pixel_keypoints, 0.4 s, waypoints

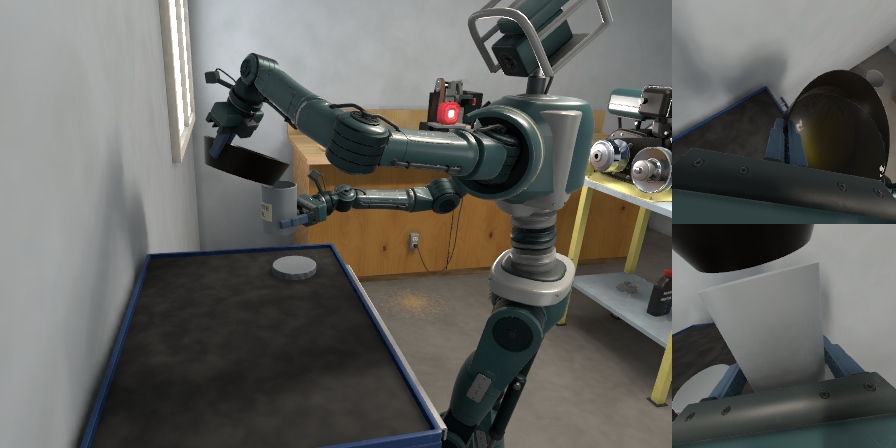R -155 -15 1244, -84 27 -47, -54 -31 78, 89. L -258 -159 1049, -53 65 54, 53 -24 81, 3. Camera 483, 3 -94 -34

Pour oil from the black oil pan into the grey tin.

R479472500448497505432481495 L406324499385387497380388502
